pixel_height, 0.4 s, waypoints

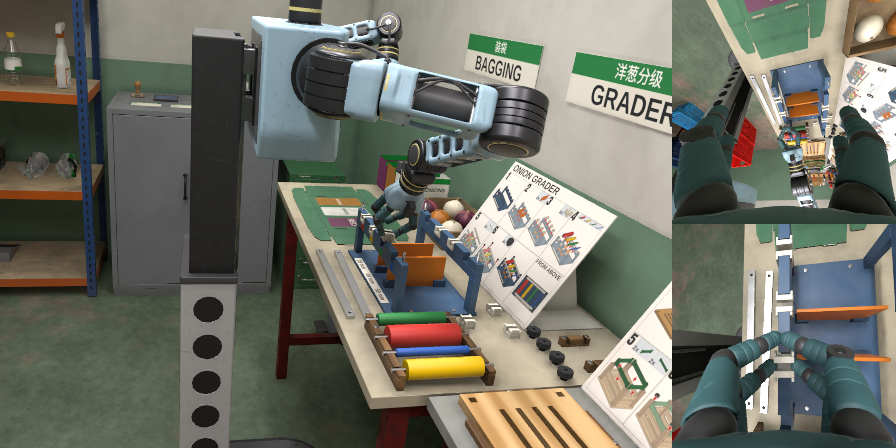R 163 466 1267, -23 87 44, 96 14 23, 0, tips 19 -9 127, 19 4 126, -19 15 130, -19 -15 130. L 149 259 1578, 0 92 -39, 100 0 -1, 112, tips 19 66 131, 19 -66 131, -19 -66 131, -19 66 131. Base. Camera 620, 3 35 94, 100 -10 0

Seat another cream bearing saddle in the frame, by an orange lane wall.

R384227148497499484507t500497502i500504502m500493497r500507497 L382110360 B500500500
